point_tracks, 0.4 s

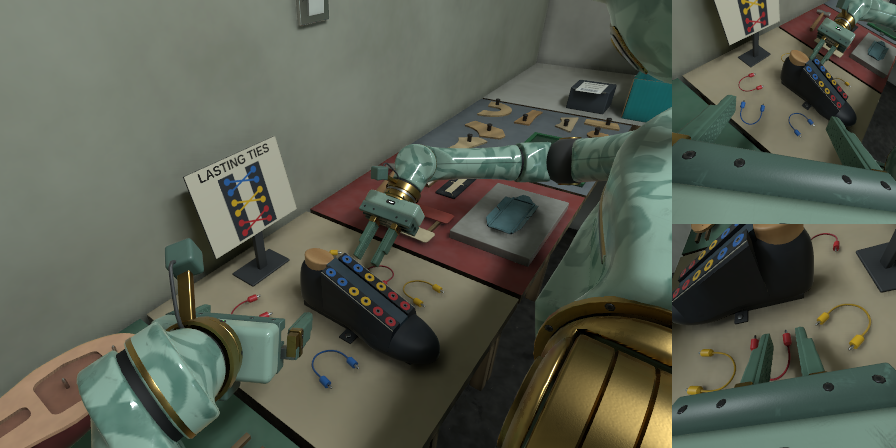R 61 60 831, -48 85 -21, -78 -32 53, 28. L -93 108 500, 14 -2 99, 99 5 -14, 110. Base. Camera 549, -3 -83 -55
0: (396.5, 201.0, 0.856)
1: (378.1, 259.4, 0.818)
2: (356.9, 250.3, 0.844)
10: (207.0, 351.6, 0.381)
11: (308.7, 323.1, 0.491)
12: (197.6, 313.9, 0.509)
base: (0.000, 0.000, 0.000)

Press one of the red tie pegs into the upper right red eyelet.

0: (395.9, 204.3, 0.860)
1: (376.0, 261.8, 0.822)
2: (357.1, 253.5, 0.845)
10: (206.7, 351.5, 0.381)
11: (308.5, 323.0, 0.491)
12: (197.3, 313.9, 0.509)
